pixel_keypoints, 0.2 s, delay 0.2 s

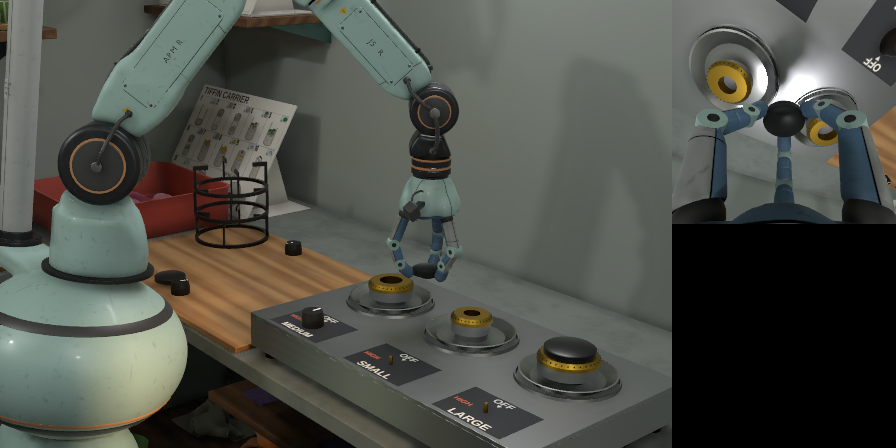R 142 69 1540, -1 96 28, -61 -23 76, 41, tips 0 -29 146, 24 15 146, -25 15 146. Base. Camera 673, 1 -96 -29

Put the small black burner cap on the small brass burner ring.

R635478470643599473622587467t500520491i471485485m528484485
